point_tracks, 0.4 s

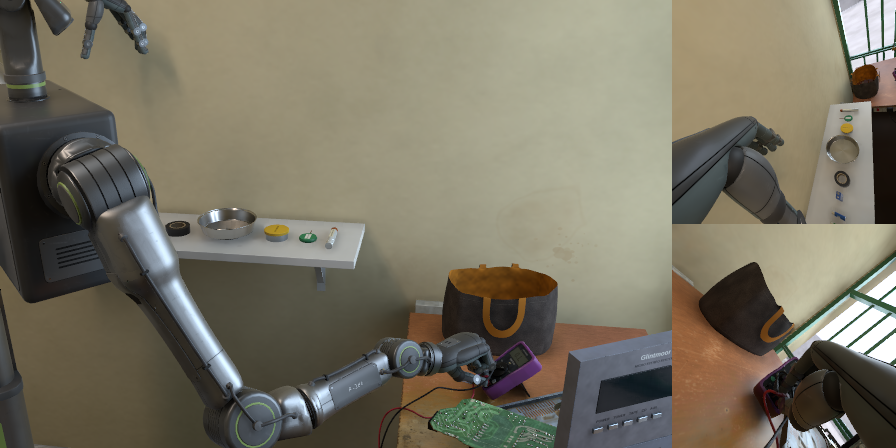R 304 323 1439, 58 70 41, 63 -71 33, 0, tips 13 52 144, 20 67 150, 8 53 75, -12 51 66, -26 50 60. L -513 -404 1600, 0 93 38, -80 22 -55, 114, tips 18 13 147, 25 -124 148, 5 -124 149, -15 -125 145, -33 -123 122. Camera 889, 0 -93 -38
0: (451.3, 341.4, 1.390)
1: (478.2, 381.7, 1.435)
2: (483.5, 374.2, 1.442)
3: (0.013, 0.052, 0.144)
4: (0.020, 0.067, 0.150)
5: (0.008, 0.053, 0.075)
6: (-0.012, 0.051, 0.066)
7: (-0.026, 0.050, 0.060)
10: (107.3, -5.5, 1.555)
11: (84.7, 51.4, 1.563)
12: (141.5, 46.5, 1.637)
13: (0.018, 0.013, 0.147)
14: (0.025, -0.124, 0.148)
15: (0.005, -0.124, 0.149)
16: (-0.015, -0.125, 0.145)
17: (-0.033, -0.123, 0.122)

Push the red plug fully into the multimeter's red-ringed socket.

0: (452.1, 343.0, 1.390)
1: (478.4, 383.9, 1.435)
2: (483.8, 376.5, 1.442)
3: (0.023, 0.083, 0.129)
4: (0.026, 0.029, 0.129)
5: (0.008, 0.053, 0.074)
6: (-0.012, 0.051, 0.067)
7: (-0.025, 0.049, 0.061)
10: (108.9, -5.4, 1.555)
11: (86.3, 51.5, 1.563)
12: (142.9, 46.6, 1.638)
